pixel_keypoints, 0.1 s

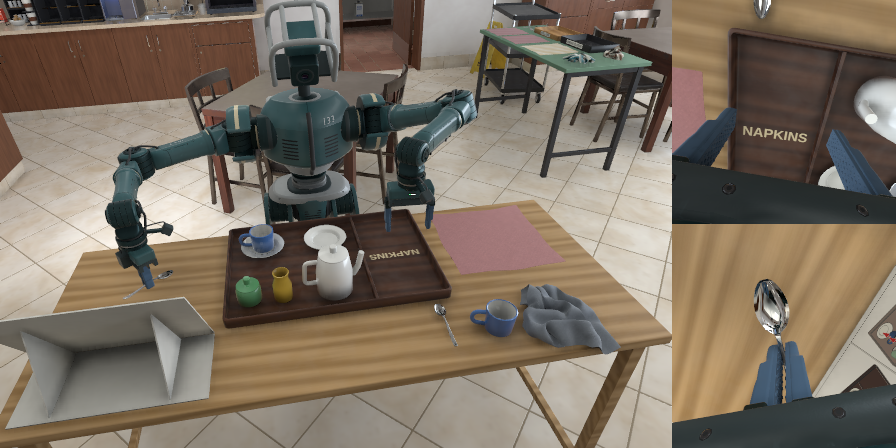R -485 150 1164, 5 84 55, 71 36 -61, 5. L 187 2 1174, 4 82 57, -100 7 -4, 93. Base. Camera 863, -4 -83 -56

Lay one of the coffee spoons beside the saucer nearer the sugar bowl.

R305522505316576502321580507 B500500500
